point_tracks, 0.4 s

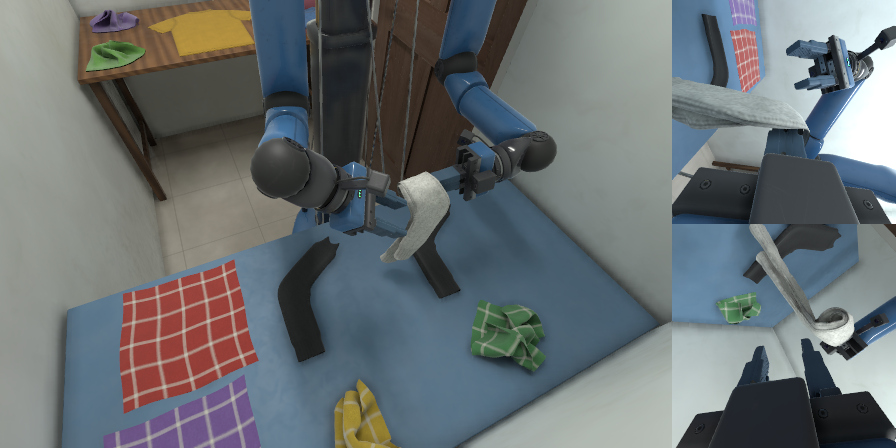R 101 -10 550, 77 27 58, 8 -94 34, 42. L 166 -69 614, -95 31 -7, -18 -70 -69, 3. Base. Camera 1444, 2 -61 -79
0: (340.6, 193.5, 0.481)
1: (394.8, 234.4, 0.540)
2: (395.4, 199.8, 0.561)
10: (483.0, 167.0, 0.622)
11: (424.1, 181.1, 0.606)
12: (424.0, 190.9, 0.622)
base: (0.000, 0.000, 0.000)

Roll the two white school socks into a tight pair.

0: (328.5, 202.4, 0.495)
1: (388.6, 233.8, 0.551)
2: (391.0, 195.9, 0.560)
10: (486.5, 166.3, 0.614)
11: (426.0, 181.0, 0.602)
12: (426.2, 189.7, 0.615)
base: (0.000, 0.000, -0.001)
